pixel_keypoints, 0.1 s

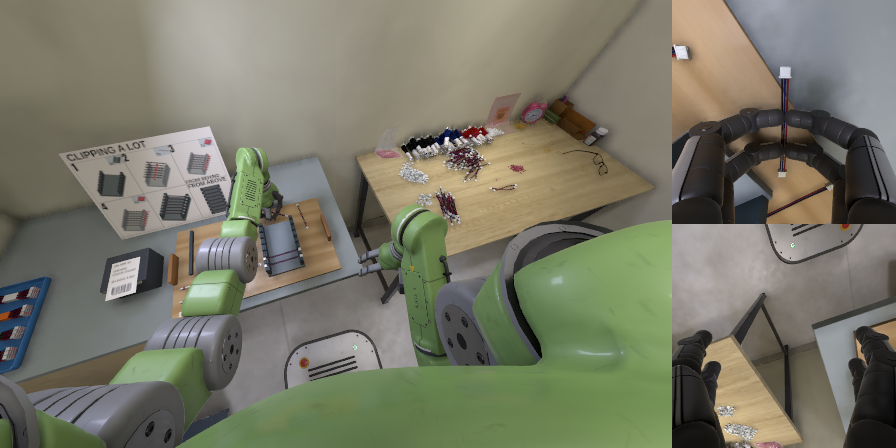R 148 123 625, 0 44 90, -100 -3 2, 126, tips 18 -79 144, 18 78 144, -18 78 144, -18 -78 144. L -240 -42 852, 0 53 85, 28 -81 51, 0, tips 18 8 131, 18 -8 132, -18 -8 132, -18 8 132. Base. Camera 708, 0 -53 -85

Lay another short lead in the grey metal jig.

R562543501t500500500i500500500m500500500r500500500 L428451497t500499497i500505496m500504496r500496496 B500500500
